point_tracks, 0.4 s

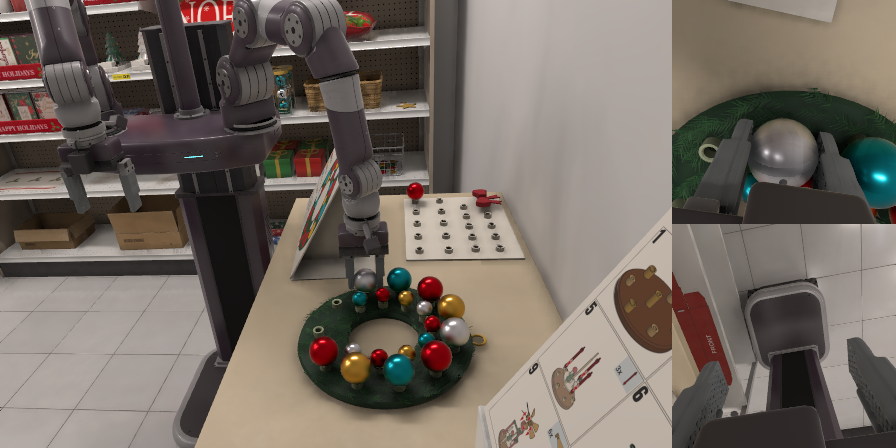R -428 -37 918, 8 88 46, -99 3 11, 94. L 60 114 992, 7 88 46, 100 -5 -7, 48. Base. Camera 616, -8 -88 -46
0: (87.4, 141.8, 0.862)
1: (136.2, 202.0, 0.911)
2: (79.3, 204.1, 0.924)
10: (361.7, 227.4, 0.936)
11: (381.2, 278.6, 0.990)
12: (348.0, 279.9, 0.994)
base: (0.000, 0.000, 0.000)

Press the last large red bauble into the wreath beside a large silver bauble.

0: (87.7, 141.9, 0.861)
1: (136.5, 202.1, 0.910)
2: (79.5, 204.3, 0.923)
10: (362.1, 228.0, 0.937)
11: (385.2, 279.0, 0.990)
12: (344.6, 280.5, 0.995)
